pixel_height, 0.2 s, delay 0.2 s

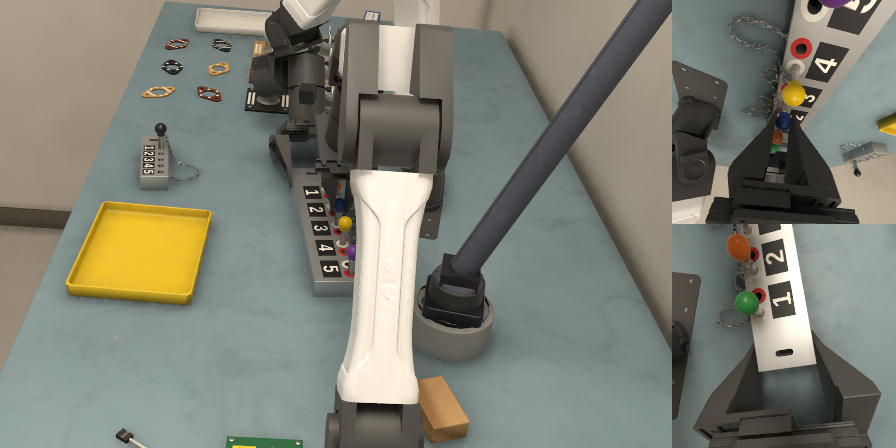R 28 631 1074, 9 82 -57, -99 1 -15, 60. L 65 591 946, -5 91 41, -99 1 -15, 17. Camera 649, 6 55 83, 99 -10 0

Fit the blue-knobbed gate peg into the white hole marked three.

R311179019500500500495 L339204058503500500489
